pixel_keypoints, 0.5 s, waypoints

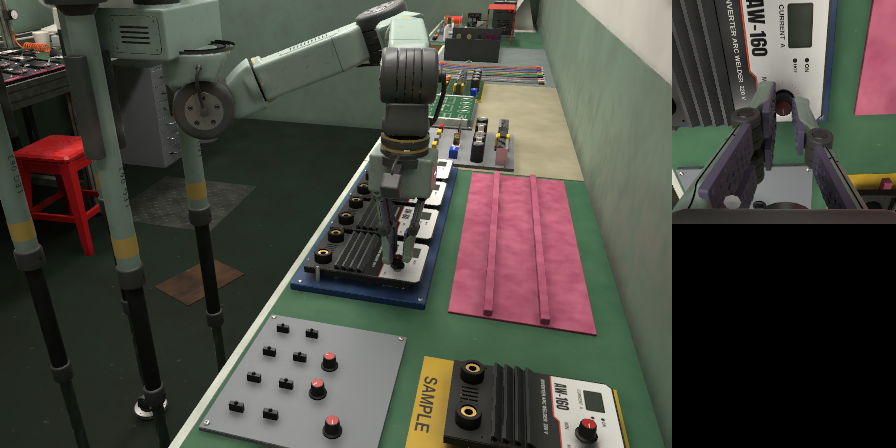R 91 35 804, 0 89 45, 95 14 -28, 13. Base. Camera 1264, 0 -89 -45

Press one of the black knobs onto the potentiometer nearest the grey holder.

R567421500553534499572538500 B500500500
